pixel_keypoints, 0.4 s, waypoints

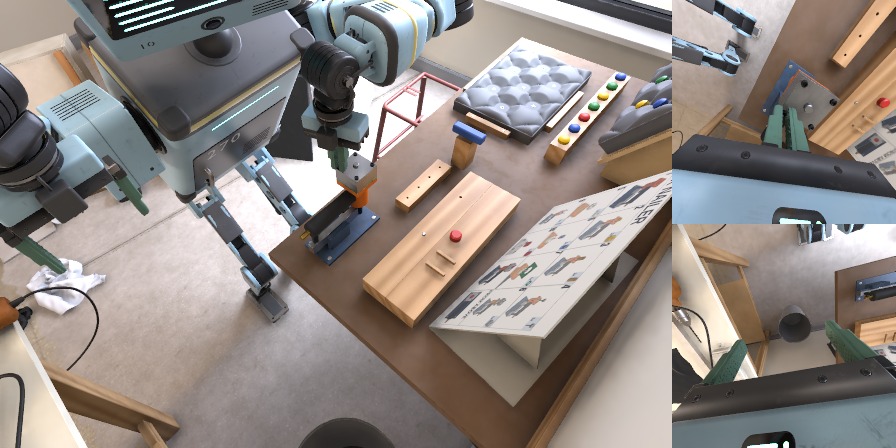R -308 12 519, 8 57 82, 70 -62 36, 110. L 6 -121 793, 7 57 82, 90 32 -30, 7. Base. Camera 768, -8 -57 -82

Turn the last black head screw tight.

R200418500 L498336501503413499501402503 B500500500
